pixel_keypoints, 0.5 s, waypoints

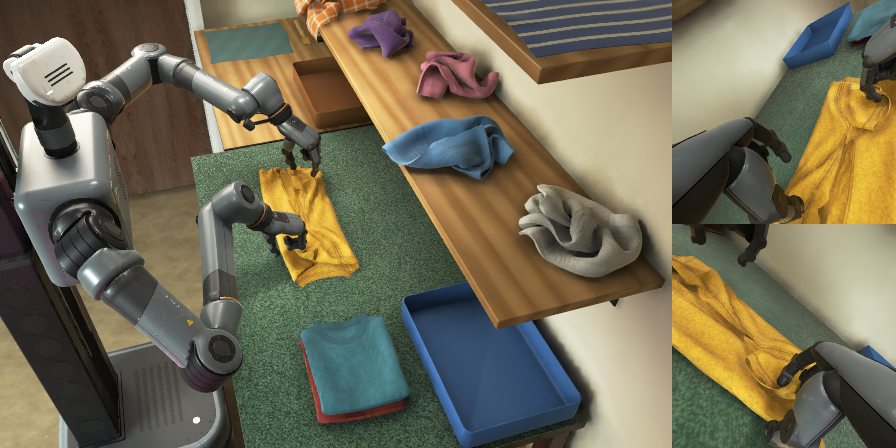R -111 57 1462, 4 73 69, 94 -25 22, 27, tips 17 16 123, 26 76 125, 6 44 75, -13 40 66. L -82 -145 1579, 3 74 68, -93 -22 29, 27, tips 17 -17 124, 26 -76 125, 6 -44 75, -13 -40 66. Base. Camera 1070, -2 -73 -68

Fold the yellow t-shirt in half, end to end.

R453466475449532471466515483t500500500i500500500m500500500r500500500 L480387464474440469491452460t500500500i500500500m500500500r500500499 B500500500
